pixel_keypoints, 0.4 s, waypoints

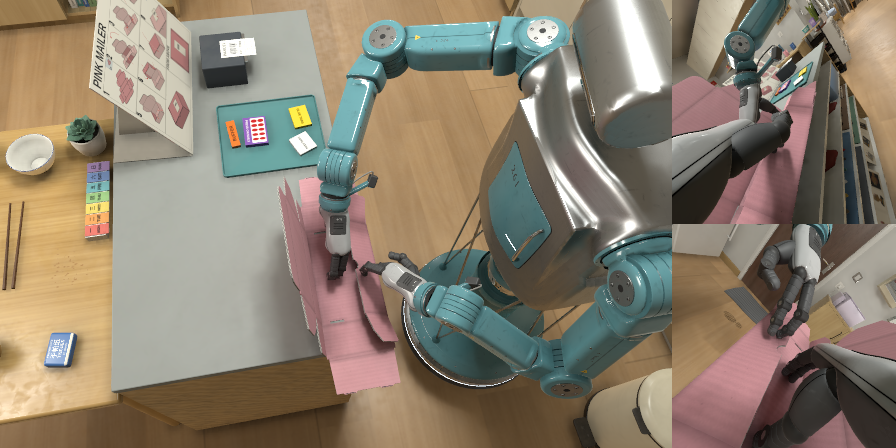R -6 68 1164, -17 45 88, 9 89 -44, 80, tips 15 -1 124, 21 95 125, 4 94 125. L 114 137 1113, -19 33 92, 74 66 -9, 2, tips 55 -89 70, 21 -105 124, 4 -107 124. Base. Camera 1907, 4 -45 -89

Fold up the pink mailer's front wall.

R507514511495517509500575515t500500500i506495500m500500500 L564577507551603506546596506t499500500m490502503 B500500500
